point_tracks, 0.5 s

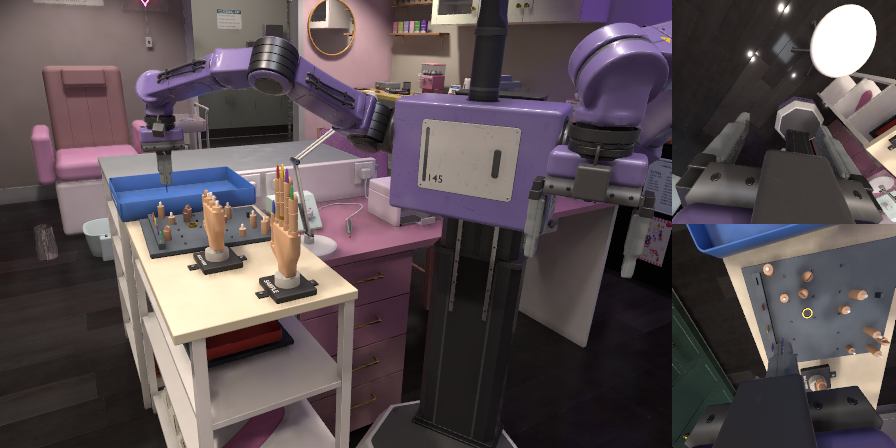R -417 -111 1206, -2 94 33, 89 -13 43, 1. L 288 36 585, -2 94 35, -86 -19 47, 94. Base. Camera 475, 2 -94 -35
0: (160.1, 128.4, 1.167)
1: (160.5, 178.1, 1.202)
2: (169.3, 177.3, 1.211)
10: (597.6, 153.5, 0.544)
11: (526.9, 243.0, 0.612)
12: (631.8, 264.1, 0.559)
base: (0.000, 0.000, 0.000)

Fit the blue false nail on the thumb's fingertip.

0: (190.5, 112.2, 1.068)
1: (190.5, 167.2, 1.099)
2: (200.2, 166.3, 1.109)
10: (597.8, 153.4, 0.544)
11: (526.9, 242.8, 0.612)
12: (631.8, 264.1, 0.559)
